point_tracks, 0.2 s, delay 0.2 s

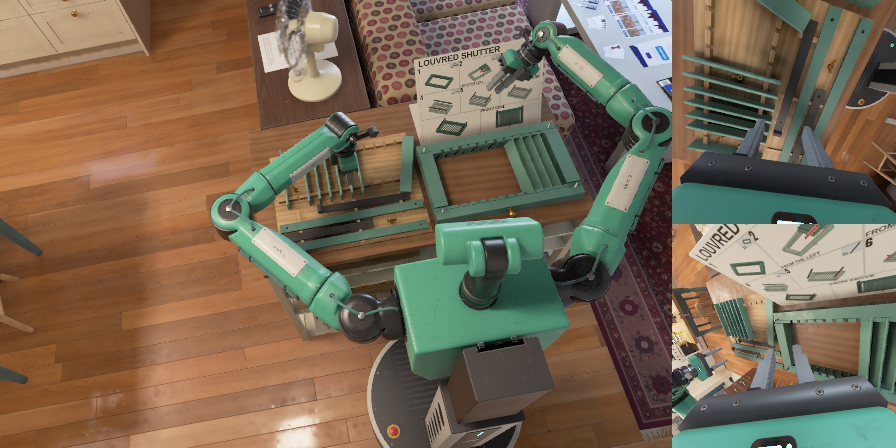R 472 -406 1543, -49 48 72, 86 13 50, 26. L 35 -153 1560, 10 47 88, 24 84 -48, 54. Base. Camera 1504, -10 -46 -88
0: (524.1, 57.8, 1.456)
1: (488.2, 84.6, 1.532)
2: (499.1, 88.6, 1.554)
10: (343.4, 148.3, 1.455)
11: (349.8, 182.1, 1.542)
12: (343.6, 162.4, 1.578)
base: (0.000, 0.000, 0.000)

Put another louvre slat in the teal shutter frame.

0: (524.2, 57.8, 1.456)
1: (488.3, 84.7, 1.532)
2: (499.2, 88.6, 1.554)
10: (370.4, 132.0, 1.512)
11: (380.2, 162.7, 1.603)
12: (363.5, 149.1, 1.632)
